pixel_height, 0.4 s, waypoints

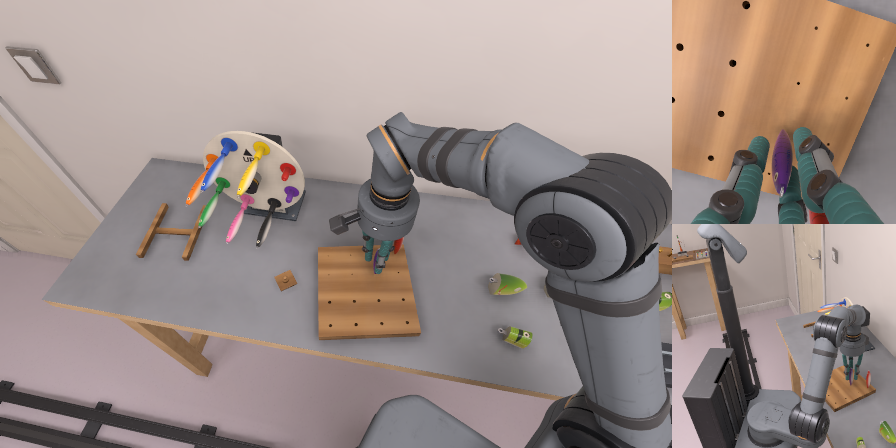R 88 591 359, 1 100 0, -88 1 47, 25. Base. Camera 668, 0 79 61, 100 0 0

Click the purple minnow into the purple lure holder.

R377259074500500500475 B500500500
